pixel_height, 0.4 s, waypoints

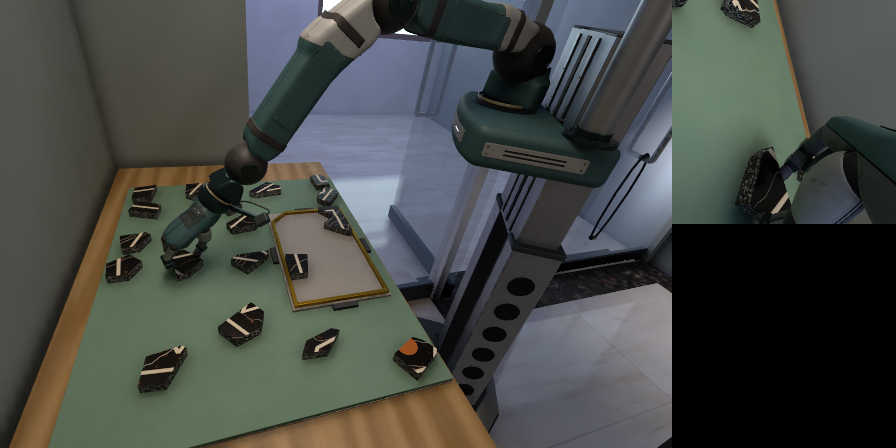R -254 481 540, -27 93 24, -67 0 -74, 25, tips 16 19 124, 15 72 125, 6 45 64. Base. Camera 515, 6 56 83, 99 -11 0

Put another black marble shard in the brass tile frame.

R183250053509486510485t500510499i501490498m500500500 B500500500
